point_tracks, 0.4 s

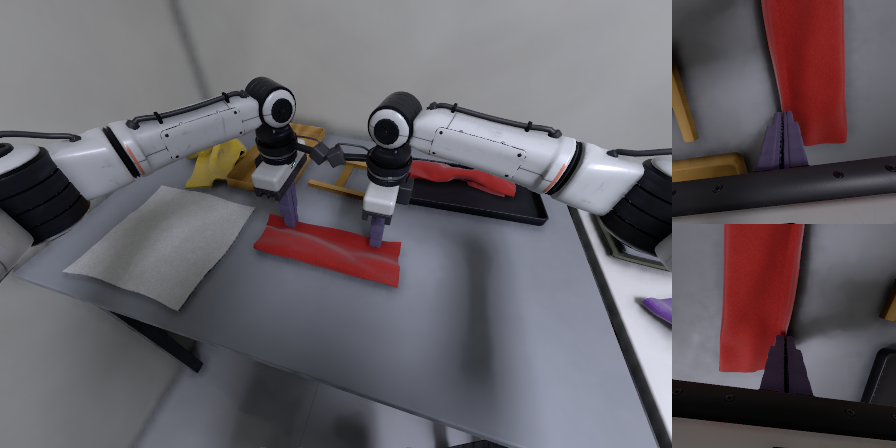R 82 31 569, 0 67 74, 29 -71 64, 2. L -99 -10 607, 0 67 74, -30 71 -64, 2. Base. Head 0 48. Camera 468, 0 -67 -74
0: (381.9, 194.9, 0.480)
1: (373.7, 242.0, 0.562)
2: (375.8, 234.1, 0.576)
10: (282.4, 175.2, 0.518)
11: (288.3, 222.1, 0.600)
12: (292.3, 215.1, 0.614)
base: (0.000, 0.000, 0.000)
head: (-0.001, 0.839)

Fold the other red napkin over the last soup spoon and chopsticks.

0: (381.8, 194.9, 0.480)
1: (373.0, 244.7, 0.557)
2: (376.4, 231.7, 0.580)
10: (282.4, 175.3, 0.518)
11: (287.4, 223.7, 0.597)
12: (293.2, 213.6, 0.617)
